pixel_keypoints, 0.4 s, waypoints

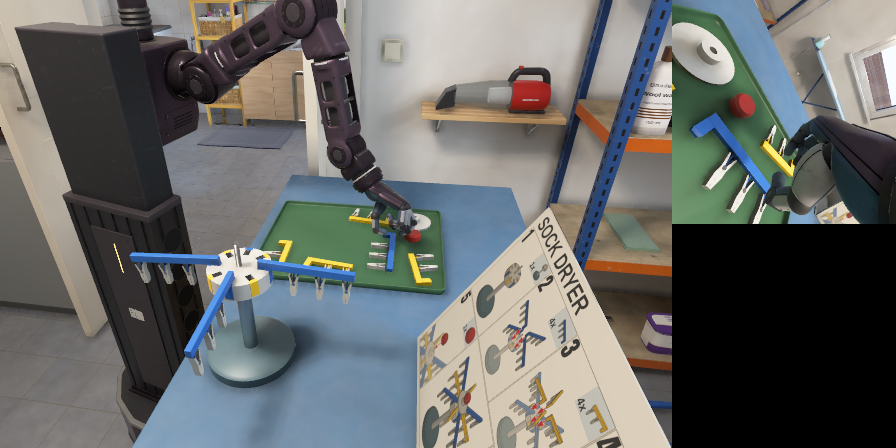R 117 27 924, -1 99 17, 99 4 -14, 12, tips 14 22 91, 14 57 91, 5 36 62, -8 34 55, -18 33 50. Base. Camera 556, -1 -86 -52

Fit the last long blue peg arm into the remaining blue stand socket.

R558435506549520513563521512t501499500i500501500m500500500r500500500l500500500 B500500500
